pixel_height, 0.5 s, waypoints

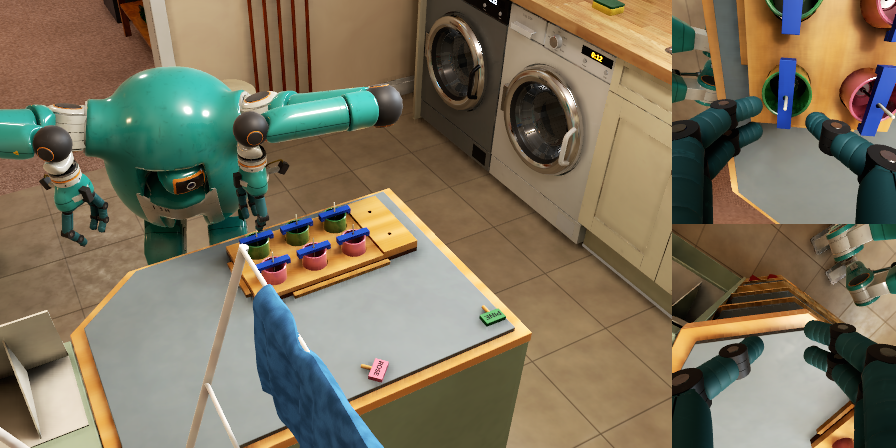R -549 971 1211, 6 100 7, 41 -9 91, 31, tips 0 -25 146, 12 24 147, -12 23 147. L -200 987 1271, -6 100 4, 45 6 -89, 34, tips 0 26 145, 12 -25 146, -12 -25 147. Base. Camera 1120, -1 62 78, 100 2 0

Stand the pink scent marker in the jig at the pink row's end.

R089231149500500500501t500499500i500500500m500500500 L268228138497511494524t500512500i500488500m500488500 B500500500
